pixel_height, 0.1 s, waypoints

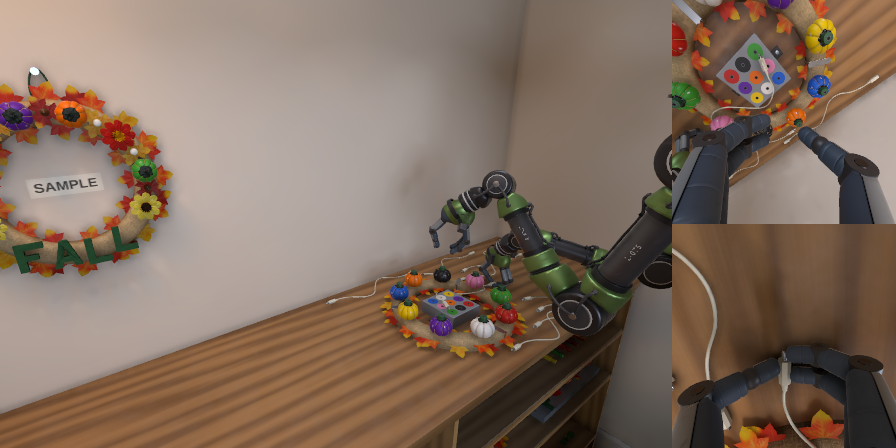R 558 631 1148, -2 100 4, 49 4 -87, 5, tips 0 -12 128, 12 10 129, -12 12 130. L 316 397 975, -16 95 28, -96 -22 19, 30, tips 0 24 145, 12 -23 147, -12 -23 146. Base. Camera 630, -1 31 95, 100 3 0

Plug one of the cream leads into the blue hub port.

R493283008499500500495t500508496i500495498m500492497 L444244234500500500501t500500500i500500500m500500500 B500500500
